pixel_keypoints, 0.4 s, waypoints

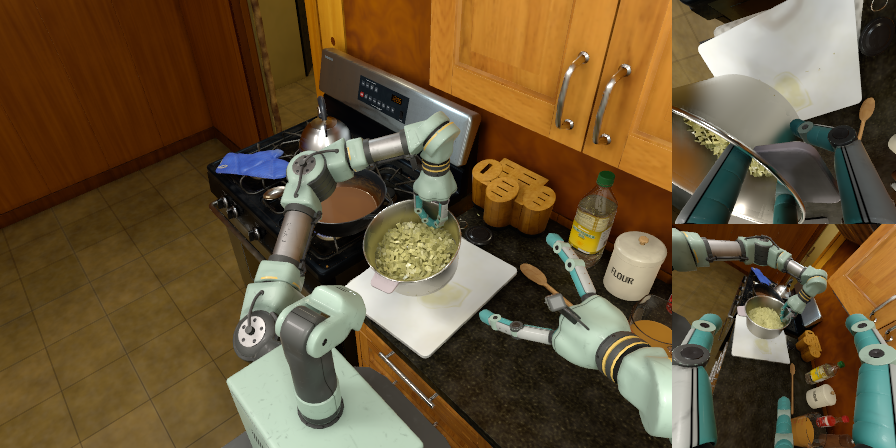R 292 101 757, -27 -34 90, 91 -40 12, 142, tips 0 -82 147, 71 41 147, -71 41 147. L 230 -4 1233, 9 77 63, 62 -54 57, 1, tips 0 16 146, 5 2 147, -4 2 147. Camera 1061, -9 -75 -65

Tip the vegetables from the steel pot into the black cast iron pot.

R758669499651637499746568499 L598431499602486506590505488t500473483i465515467m535516466
